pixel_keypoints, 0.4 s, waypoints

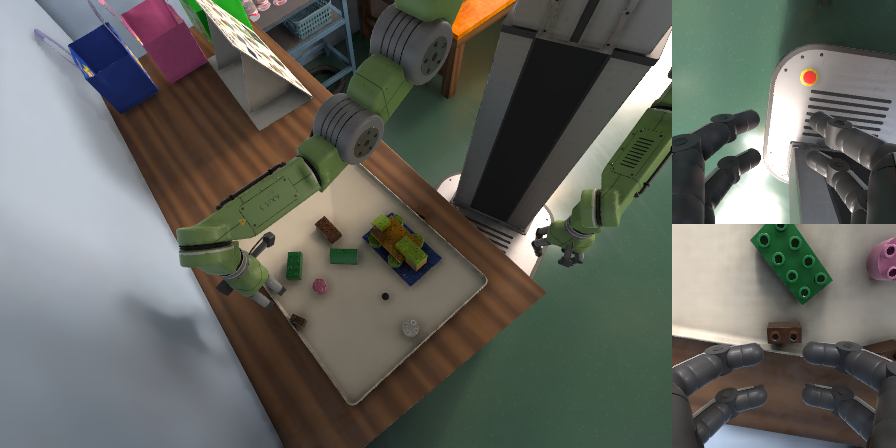R -160 139 761, 17 42 89, 76 52 -39, 27, tips 18 -22 131, 18 21 131, -18 21 130, -18 -21 130. L 584 74 931, 17 42 89, -88 -35 33, 40, tips 18 28 146, 18 -28 146, -18 -28 146, -18 28 146. Base. Camera 1516, -17 -43 -89

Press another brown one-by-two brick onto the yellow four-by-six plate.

R412574537426590530438605534t500500500i500500500m500500500r500500500 L733513500700532501728546499t500500500i500499500m500499500r500501500 B500500500
